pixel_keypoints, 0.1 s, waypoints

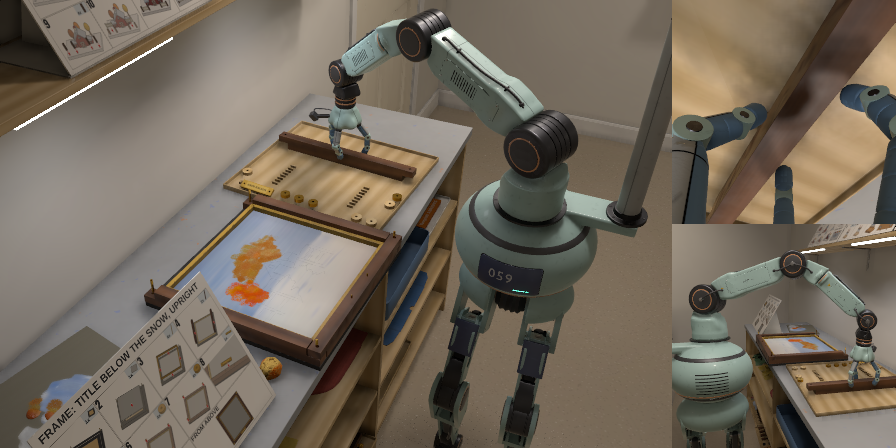R 25 -216 2116, -1 81 59, 47 -51 72, 78, tips 0 -25 147, 50 29 146, -50 29 147. Base. Camera 1110, 1 -81 -59

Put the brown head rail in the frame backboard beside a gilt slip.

R508335500501399502514380498t500510500i492495500m509495500 B501500500
